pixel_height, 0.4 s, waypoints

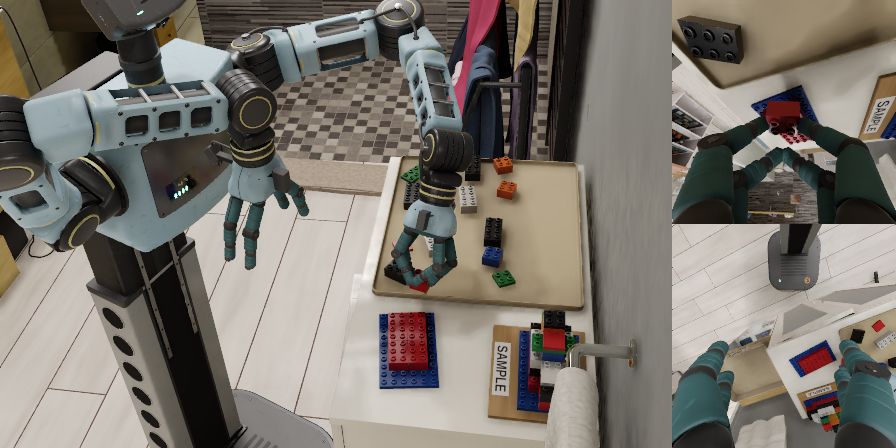R -166 777 919, 0 100 0, 55 0 83, 112, tips 19 -66 131, 19 66 131, -19 66 131, -19 -66 131. L 58 973 1001, -26 87 -42, 87 2 -50, 24, tips 18 19 130, 19 -21 131, -19 -6 128, -19 3 128. Base. Camera 1062, -5 64 76, 100 8 0

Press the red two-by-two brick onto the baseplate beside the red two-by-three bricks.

R266229285500500500500 L409340084499454500485t500469484i500548466m500535469r500465468 B500500500
